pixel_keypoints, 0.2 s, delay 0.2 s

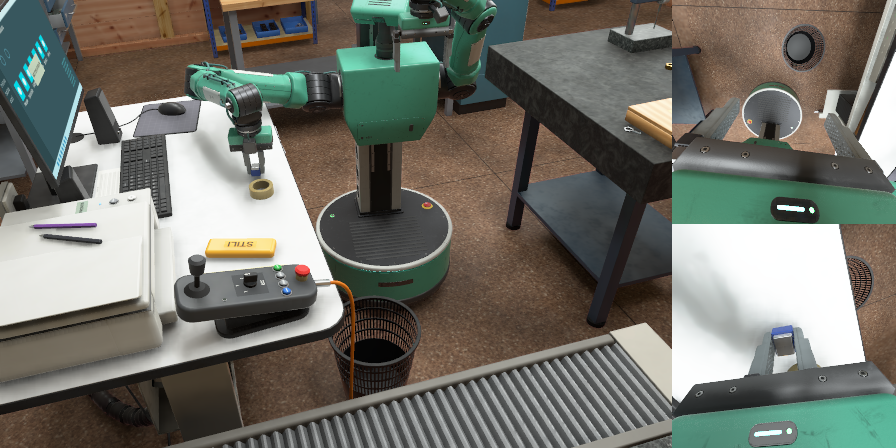R -218 -151 1546, 5 75 66, 100 -6 0, 24. L 209 -390 1380, 5 79 61, -99 10 -6, 110. Camera 1724, -5 -80 -60

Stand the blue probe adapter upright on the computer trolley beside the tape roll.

R414366505417422505424421505 L586186500558264500610257500
